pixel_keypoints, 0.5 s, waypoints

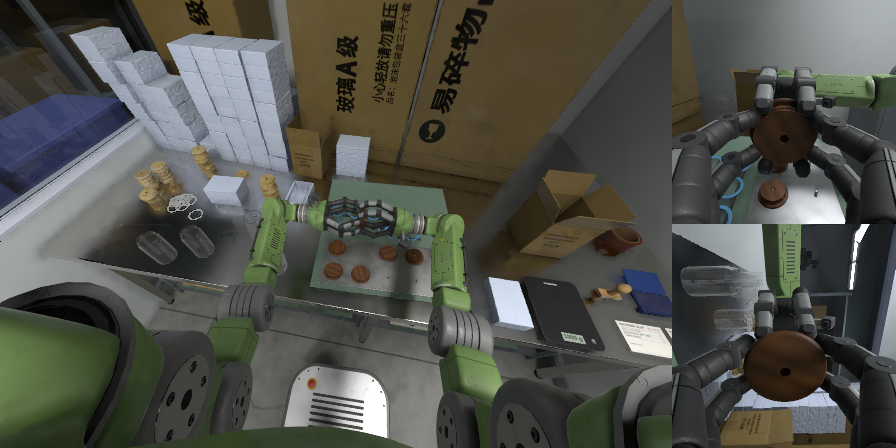R 76 -16 678, -99 -10 8, 0 -61 -79, 48, tips 19 -32 146, 18 32 146, -18 33 146, -18 -31 146. L 66 -18 678, 99 8 -8, -12 79 -61, 40, tips 19 28 146, 18 -28 146, -18 -29 146, -18 30 146. Base. Camera 1523, 0 -61 -79

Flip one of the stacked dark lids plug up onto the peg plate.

R564497500523505514525476484t500487500i500514500m500511500r500487500 L482485500520498507521481494t500491498i500514496m500516496r500485496 B500500500
